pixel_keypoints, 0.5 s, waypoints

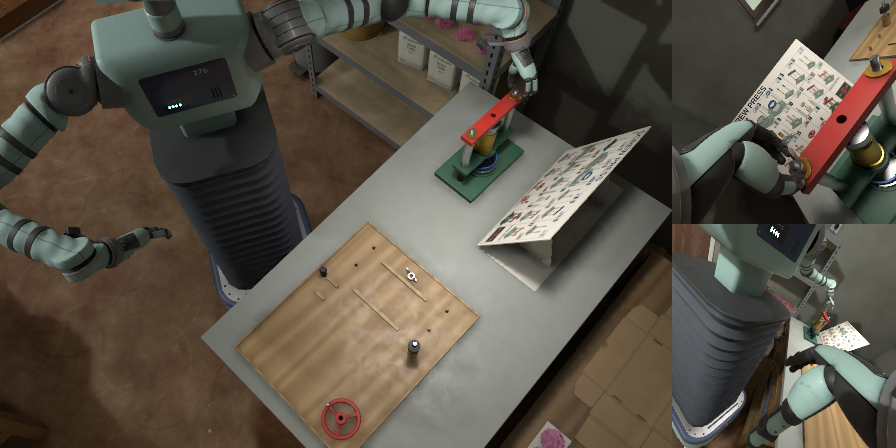R -435 46 1306, -2 21 98, 85 -51 12, 81, tips 13 -10 103, 18 89 104, 3 90 105. L 470 -348 1472, 6 45 89, -58 -71 40, 26, tips 15 -19 105, 18 -59 105, 3 -58 105. Base. Camera 1447, -6 -45 -89

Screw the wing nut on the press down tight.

R293514500 L690249500674294497684302503t478490494i502507498m500500500 B500500500
